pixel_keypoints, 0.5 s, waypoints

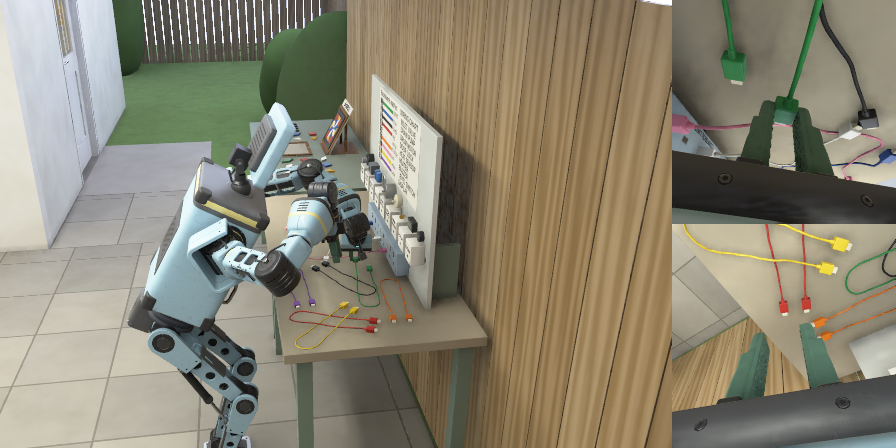R 4 98 2013, 20 90 37, 16 -41 90, 30. L 72 123 2440, -1 58 81, -100 1 -2, 19. Base. Camera 1160, 0 -91 -41

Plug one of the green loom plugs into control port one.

R492493500499552500501541500 L513478519516506518520507515 B500500500
